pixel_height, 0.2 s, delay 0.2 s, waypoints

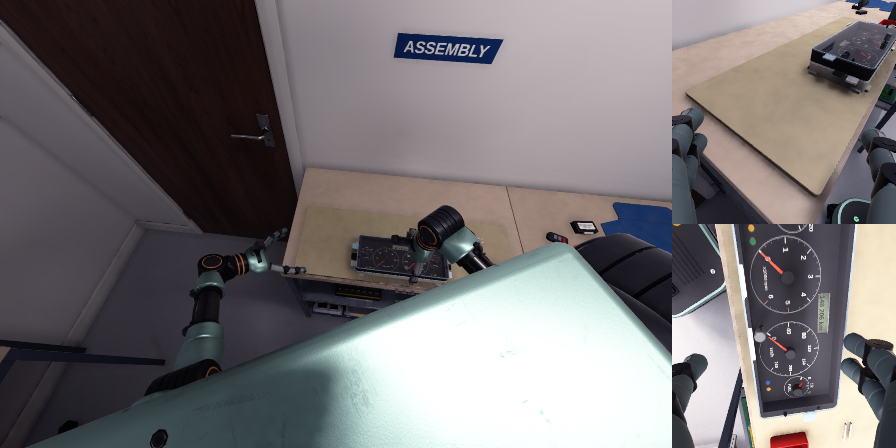R 227 706 297, 2 99 13, 12 -13 98, 113, tips 0 -73 143, 12 57 147, -12 57 147. L -142 749 335, 79 42 44, 49 0 -87, 126, tips 0 75 145, 12 -74 147, -12 -74 147. Base. Head -20 60. Camera 828, 0 87 50, 100 0 0

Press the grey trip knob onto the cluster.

R424252161486500502513t500497501i500516500m500517500 L291250078500500500500t500500500 B500500500 E500500
